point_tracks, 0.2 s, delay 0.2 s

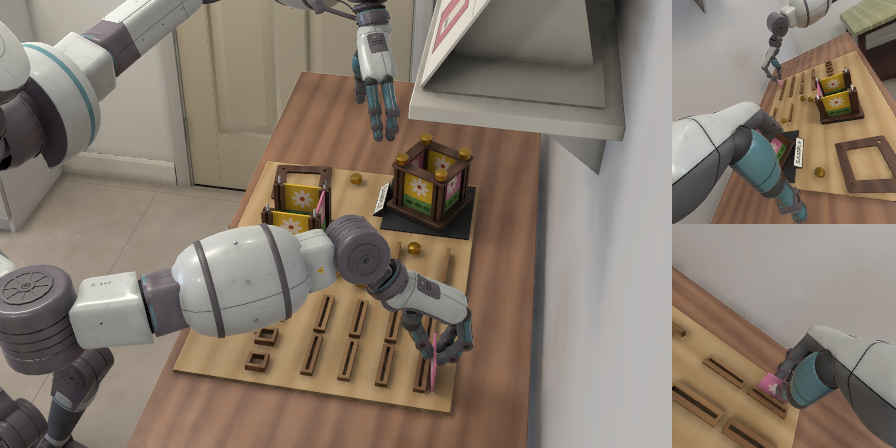R 156 197 1434, 5 78 63, 99 2 -10, 0, tips 21 48 152, 33 67 154, 9 67 154. L 69 -216 1793, -1 79 61, -28 -59 76, 119, tips 21 14 152, 30 -130 154, 6 -130 154. Base. Camera 1114, 0 -78 -62
0: (436.0, 292.6, 1.358)
1: (427.9, 348.2, 1.435)
2: (440.7, 348.6, 1.433)
3: (0.021, 0.048, 0.152)
4: (0.033, 0.067, 0.154)
5: (0.009, 0.067, 0.154)
10: (372.4, 57.6, 1.720)
11: (359.5, 95.6, 1.846)
12: (381.4, 130.9, 1.740)
13: (0.021, 0.014, 0.152)
14: (0.030, -0.130, 0.154)
15: (0.006, -0.130, 0.154)
base: (0.000, 0.000, 0.000)

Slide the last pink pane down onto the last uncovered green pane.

0: (435.3, 283.7, 1.350)
1: (427.2, 340.0, 1.426)
2: (440.1, 340.5, 1.424)
3: (0.023, 0.063, 0.147)
4: (0.031, 0.059, 0.152)
5: (0.008, 0.061, 0.150)
